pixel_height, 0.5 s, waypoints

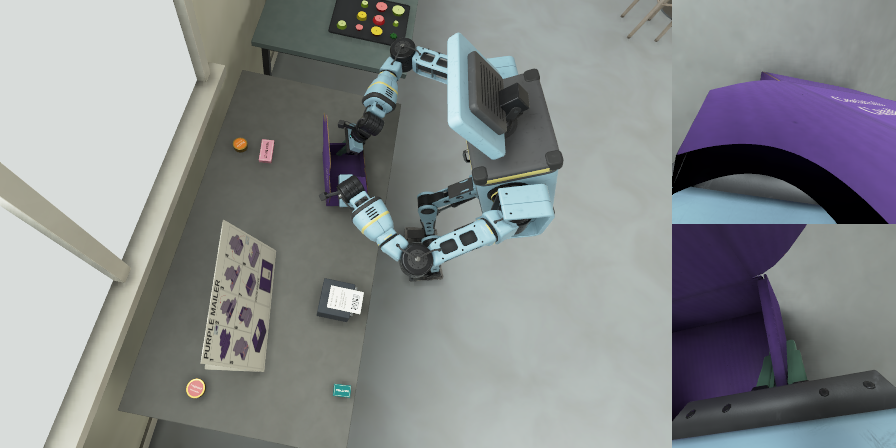R 148 1440 931, -48 88 -4, -7 1 100, 9. L 149 1381 713, -4 91 41, -6 -41 91, 67. Base. Camera 1464, 8 92 39, 100 -9 0

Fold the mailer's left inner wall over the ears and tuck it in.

R339151015500500502498 L341195052478497524482 B500500500
